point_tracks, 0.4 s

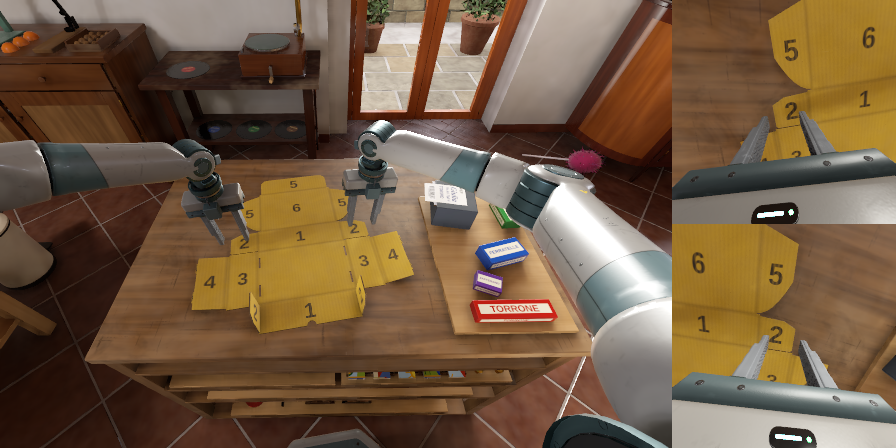R 73 -12 862, -7 66 75, 98 -8 16, 56. L -277 35 821, 7 64 76, 98 -18 6, 56. Base. Head -9 49. Camera 687, 0 -66 -76
0: (367.2, 187.0, 0.773)
1: (347.6, 219.8, 0.856)
2: (373.6, 217.7, 0.869)
10: (216.3, 205.5, 0.730)
11: (246.6, 233.5, 0.824)
12: (218.4, 238.5, 0.819)
base: (0.000, 0.000, 0.000)
head: (-0.150, 0.851)

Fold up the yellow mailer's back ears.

0: (365.1, 196.2, 0.799)
1: (346.4, 227.2, 0.882)
2: (371.6, 225.0, 0.895)
10: (221.6, 214.2, 0.756)
11: (250.4, 240.6, 0.849)
12: (223.0, 245.5, 0.845)
head: (-0.152, 0.850)
